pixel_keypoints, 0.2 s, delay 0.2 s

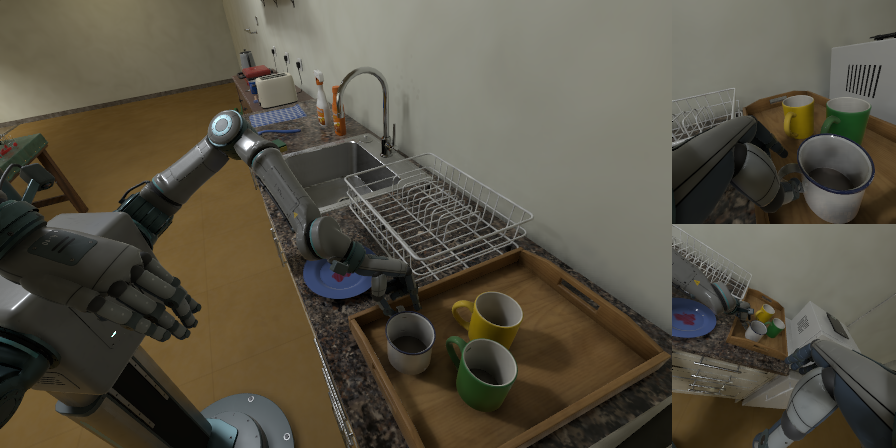R -225 103 367, 10 79 61, 99 -4 -11, 93, tips 15 -10 122, 21 103 119, 4 105 123, -13 105 119, -28 101 98. L 138 169 614, 36 92 13, -92 37 -9, 15, tips 15 -24 122, 15 -72 123, 6 -36 87, -9 -31 77, -19 -32 69. Camera 593, -11 -79 -61

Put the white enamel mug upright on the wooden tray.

R251513500 L543496448555590449574577450t500501500i500499500m500500500r500500501l500500501
